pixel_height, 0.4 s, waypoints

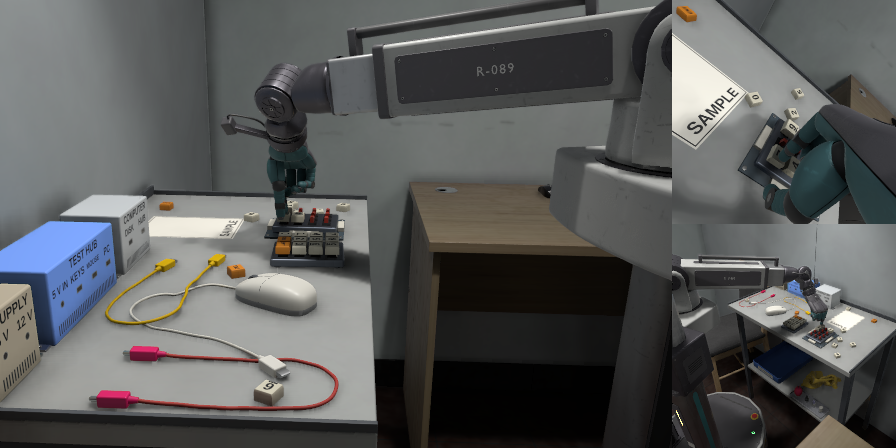R -89 295 1047, -1 100 -8, 6 8 99, 14, tips 15 24 122, 15 69 123, 6 36 86, -8 31 79, -18 32 71. Base. Camera 350, 0 29 96, 100 -2 0

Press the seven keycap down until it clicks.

R259196057509538515506t500497500i500506500m499499500r500500500l501500500 B500500500
